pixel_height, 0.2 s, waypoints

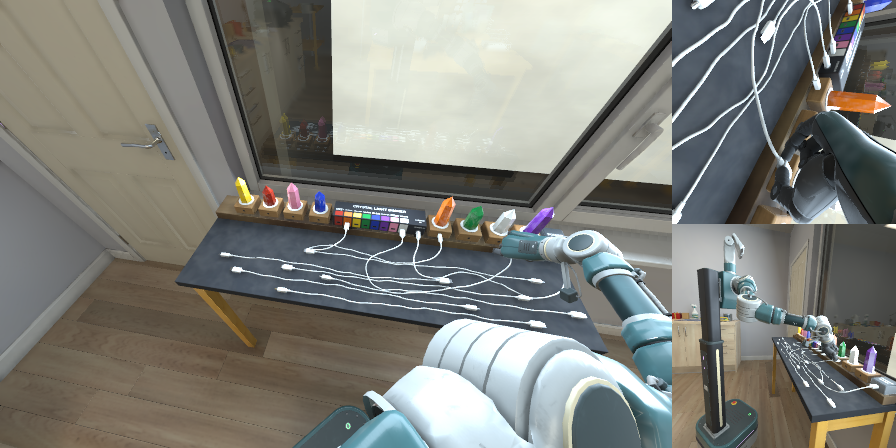R 525 607 424, 41 77 49, -89 23 39, 1, tips 18 35 107, 19 57 109, 6 45 63, -10 42 56, -22 42 51. Base. Head -35 48. Camera 692, 0 74 67, 100 0 0

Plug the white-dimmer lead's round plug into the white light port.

R510250085496481497499t503524483i505476481m500499501r500500500l501500500
